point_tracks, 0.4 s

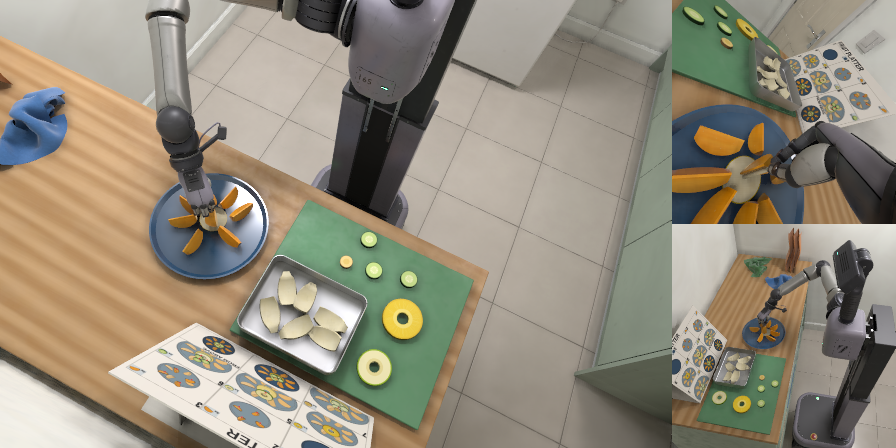R -277 -34 1014, -8 44 89, 35 85 -39, 0, tips 12 33 104, 15 41 105, 5 37 58, -8 35 51. Base. Camera 1016, 10 -42 -90
0: (198.3, 178.4, 0.907)
1: (207.0, 203.6, 1.018)
2: (209.2, 211.3, 1.010)
3: (0.012, 0.033, 0.104)
4: (0.015, 0.041, 0.105)
5: (0.005, 0.037, 0.058)
6: (-0.008, 0.035, 0.051)
base: (0.000, 0.000, 0.000)

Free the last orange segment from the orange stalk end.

0: (196.6, 172.2, 0.922)
1: (207.4, 204.3, 1.026)
2: (209.4, 211.2, 1.016)
3: (0.013, 0.041, 0.101)
4: (0.016, 0.036, 0.102)
